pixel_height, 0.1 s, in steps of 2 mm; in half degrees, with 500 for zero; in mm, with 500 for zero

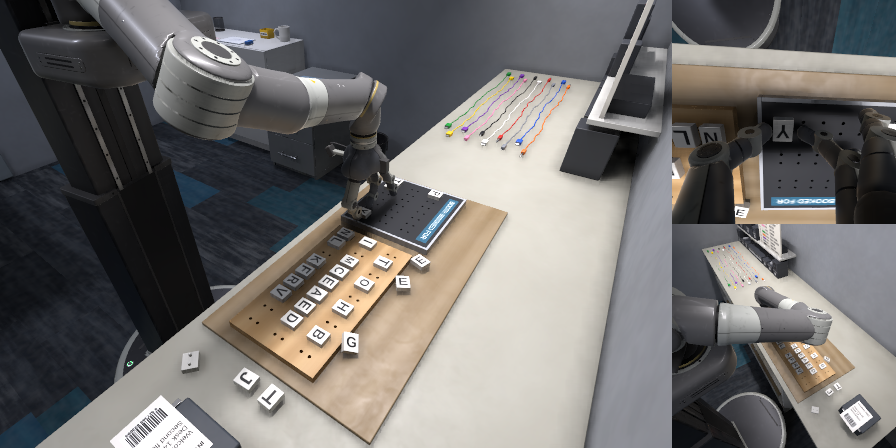R 60 544 787, 3 100 3, 58 -4 81, 33, tips 0 -28 175, 30 104 173, 0 29 178, -30 104 172. Camera 1373, -1 60 80, 100 2 0

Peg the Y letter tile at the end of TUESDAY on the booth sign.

R362206414500500500507t500495500i500513491m500501500r500515490
